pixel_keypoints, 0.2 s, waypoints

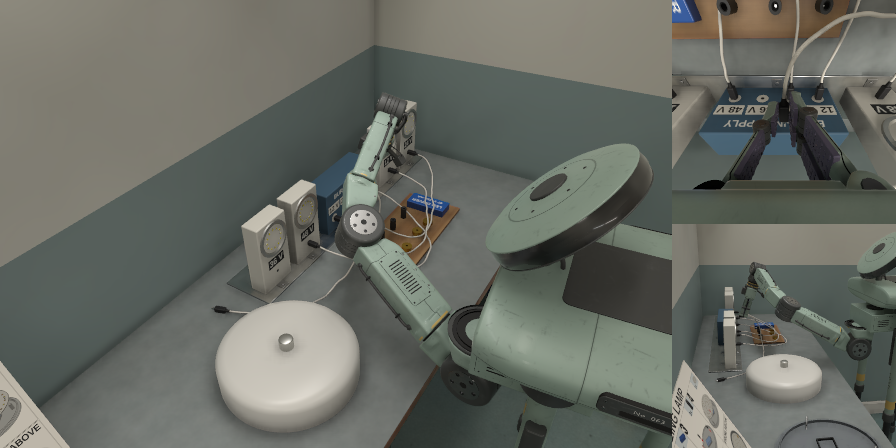R 80 -118 1534, -22 67 71, -55 51 -66, 13. Base. Camera 976, -4 -80 -60

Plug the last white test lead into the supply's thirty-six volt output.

R544410550535453544531458550 B500500500
